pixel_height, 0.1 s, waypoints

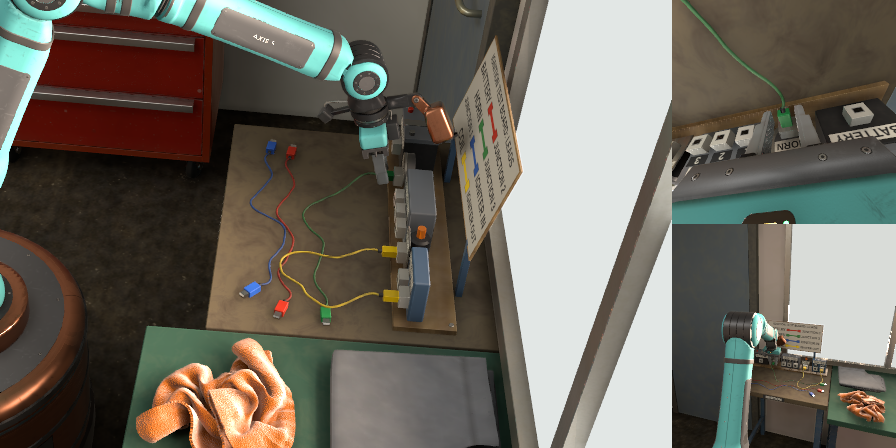R 210 1258 1659, 28 96 -1, 2 0 100, 30. Camera 1312, 6 64 76, 100 -10 0

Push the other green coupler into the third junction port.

R379165064500500499500
